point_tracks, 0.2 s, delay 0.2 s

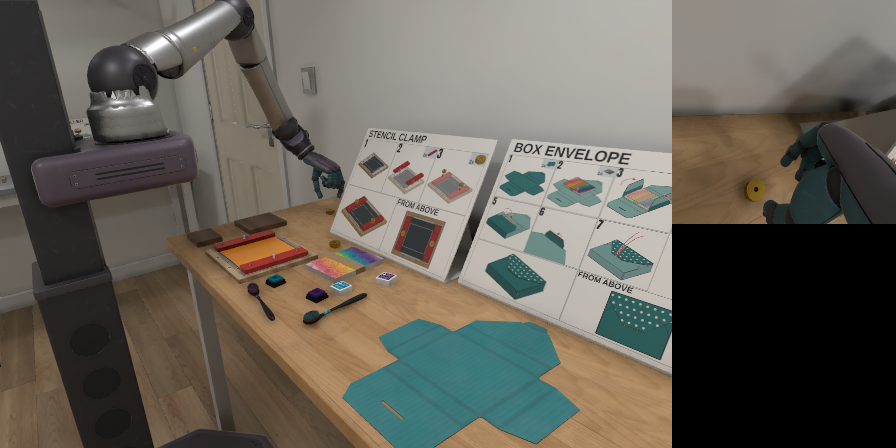R -20 -91 1385, 7 95 32, 98 0 -21, 26, tips 15 18 124, 15 75 125, 6 44 75, -10 40 66, -21 39 59. Base. Camera 419, -8 -94 -32
0: (325.4, 153.7, 1.347)
1: (321.1, 193.1, 1.390)
2: (336.0, 192.8, 1.380)
3: (0.015, 0.018, 0.124)
4: (0.015, 0.075, 0.125)
5: (0.006, 0.044, 0.075)
6: (-0.010, 0.040, 0.066)
7: (-0.021, 0.039, 0.059)
base: (0.000, 0.000, 0.000)

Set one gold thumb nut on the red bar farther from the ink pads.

0: (325.3, 157.0, 1.352)
1: (321.2, 196.1, 1.395)
2: (336.0, 195.8, 1.385)
